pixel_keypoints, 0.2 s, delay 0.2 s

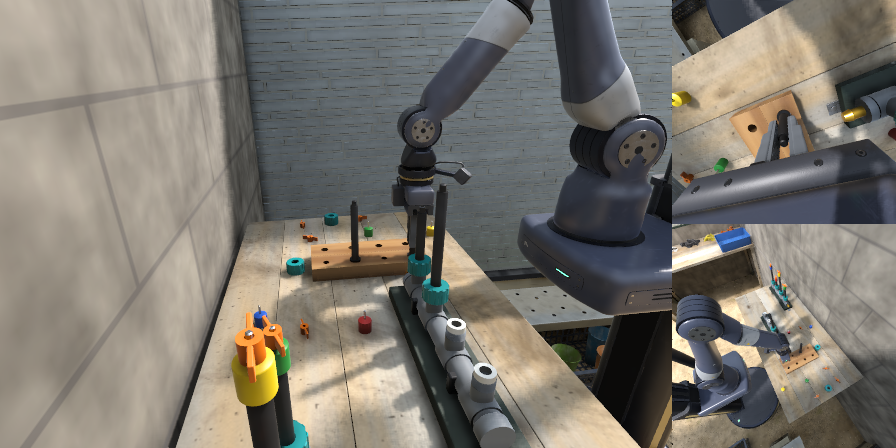R 158 30 763, 4 92 39, -2 40 -92, 14. Base. Camera 401, -4 -92 -39

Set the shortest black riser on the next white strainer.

R588399443582486444585495450
